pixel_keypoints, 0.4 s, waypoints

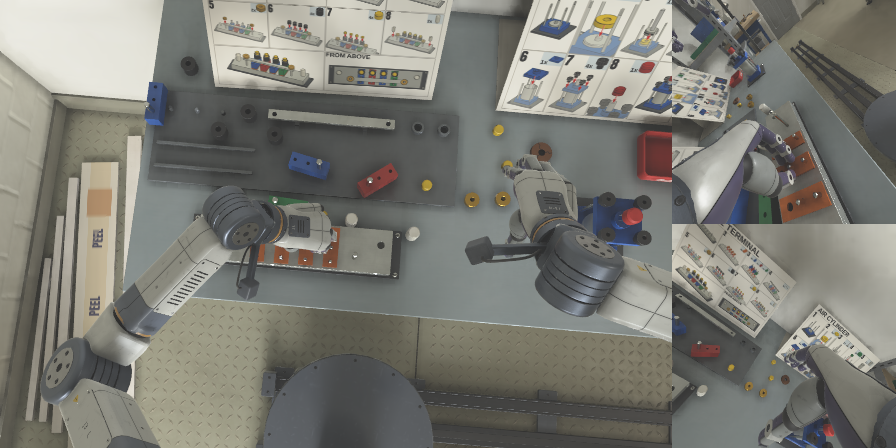R 250 -20 831, -1 16 99, 8 -98 16, 96, tips 15 -12 123, 21 106 124, 4 106 125, -13 107 122, -28 104 102. L -48 34 1028, -3 15 99, -100 0 -3, 10, tips 14 -33 125, 24 -55 126, 6 -60 126, -10 -42 57, -22 -41 52. Camera 1078, 1 -16 -99

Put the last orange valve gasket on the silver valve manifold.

R703451500t500500500i500500500m500500500r500500500l500500500 L471514504467528503477527503t501496499i499500499m500501498r500501501l500500501
